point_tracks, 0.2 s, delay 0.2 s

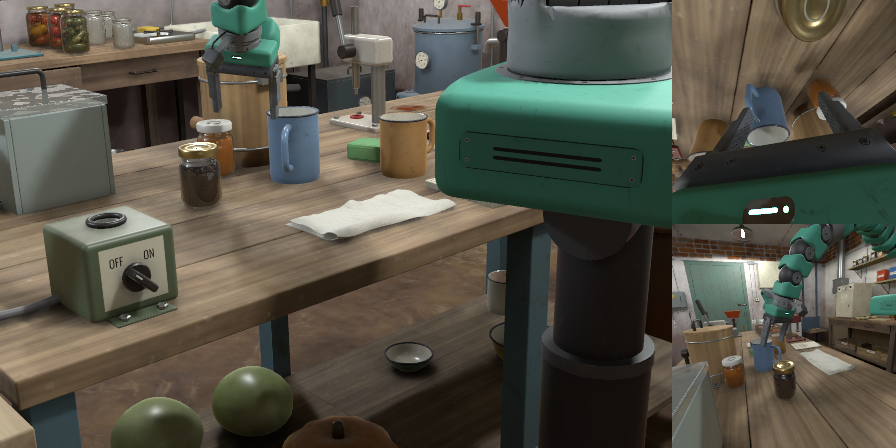R -154 -198 1518, 0 78 62, -98 -14 17, 90. Camera 432, -3 -95 -31
0: (240.0, 42.1, 1.443)
1: (276.0, 110.0, 1.508)
2: (213.7, 102.6, 1.527)

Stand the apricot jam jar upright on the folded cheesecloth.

0: (206.0, 50.1, 1.489)
1: (244.9, 105.4, 1.577)
2: (182.6, 105.6, 1.578)
